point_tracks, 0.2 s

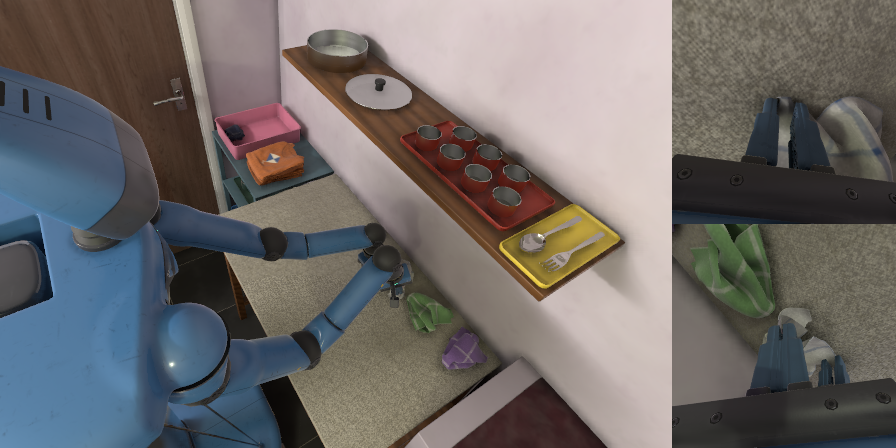R 191 203 1200, 26 49 83, -95 30 12, 2. L 130 166 1380, 5 59 80, 84 -46 28, 16. Base. Camera 1147, 7 -66 -75
0: (391.3, 273.5, 1.100)
1: (400.0, 287.4, 1.199)
2: (393.2, 289.3, 1.201)
10: (372.3, 251.6, 1.284)
11: (375.5, 267.1, 1.385)
12: (367.3, 272.0, 1.375)
base: (0.000, 0.000, 0.000)

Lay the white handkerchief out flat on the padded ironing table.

0: (391.4, 273.5, 1.101)
1: (399.9, 287.4, 1.199)
2: (393.4, 289.3, 1.202)
10: (372.4, 251.7, 1.285)
11: (375.4, 267.4, 1.385)
12: (368.4, 271.6, 1.377)
